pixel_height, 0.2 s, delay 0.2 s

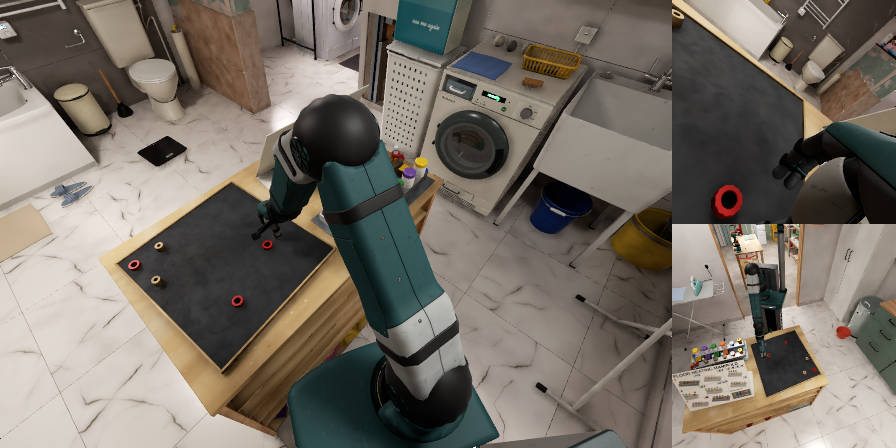R -187 711 540, 0 100 1, -56 0 83, 44, tips 15 17 124, 24 76 125, 6 76 125. Base. Head -18 52. Camera 778, 0 79 62, 100 0 0

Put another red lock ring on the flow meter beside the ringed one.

R265238048500495500499t500500500i501501500m500500500 B500500500
